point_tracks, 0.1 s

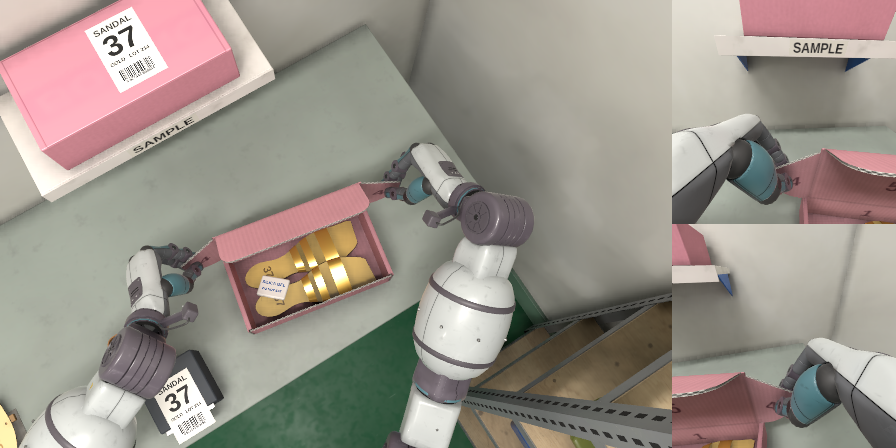R 103 -72 1113, -53 22 82, -5 -97 23, 0, tips 21 47 153, 29 63 155, 6 65 154. L -260 70 1078, 39 -14 91, 67 72 -18, 0, tips 21 -47 152, 29 -63 153, 4 -65 155. Base. Camera 1245, 0 -24 -97
0: (434.4, 164.5, 1.015)
1: (391.4, 189.0, 1.111)
2: (390.7, 178.6, 1.115)
3: (0.021, 0.047, 0.153)
4: (0.029, 0.063, 0.155)
5: (0.006, 0.065, 0.154)
10: (143.3, 276.8, 0.969)
11: (192.7, 266.0, 1.076)
12: (185.7, 257.9, 1.079)
13: (0.021, -0.047, 0.152)
14: (0.029, -0.063, 0.153)
15: (0.004, -0.065, 0.155)
base: (0.000, 0.000, 0.000)

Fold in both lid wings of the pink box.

0: (437.6, 181.5, 1.012)
1: (390.9, 196.8, 1.108)
2: (392.5, 186.3, 1.112)
3: (0.026, 0.082, 0.137)
4: (0.029, 0.037, 0.142)
5: (0.007, 0.053, 0.148)
10: (153.4, 291.9, 0.967)
11: (199.0, 271.3, 1.074)
12: (190.3, 264.8, 1.077)
13: (0.026, -0.080, 0.136)
14: (0.029, -0.041, 0.142)
15: (0.006, -0.051, 0.147)
